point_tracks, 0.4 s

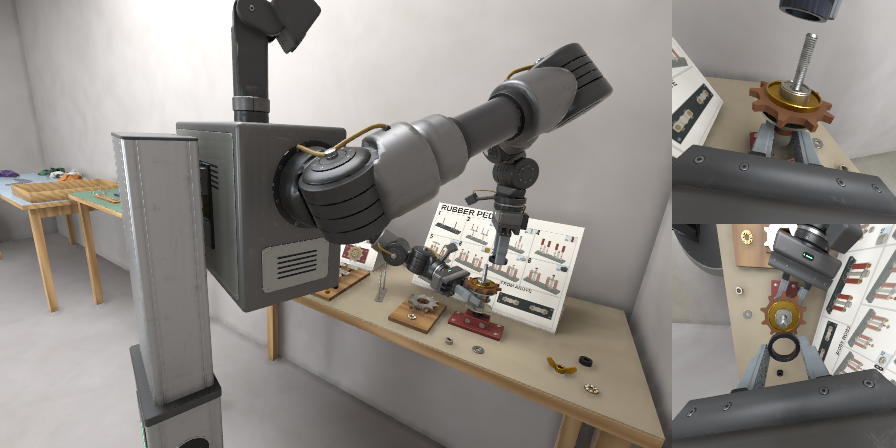R 406 80 819, -5 96 27, 32 -24 92, 42. L 380 198 865, 57 41 -71, -81 12 -58, 24. Base. Camera 488, 5 -96 -27
0: (506.8, 208.1, 0.787)
1: (499.5, 259.2, 0.791)
2: (496.2, 251.0, 0.848)
10: (442.6, 274.4, 0.950)
11: (474.7, 300.3, 0.852)
12: (483.8, 296.0, 0.878)
base: (0.000, 0.000, 0.000)

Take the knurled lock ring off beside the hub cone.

0: (549.4, 243.2, 0.757)
1: (531.1, 292.0, 0.779)
2: (544.9, 288.7, 0.800)
10: (442.8, 274.5, 0.950)
11: (476.2, 299.8, 0.856)
12: (482.9, 296.7, 0.874)
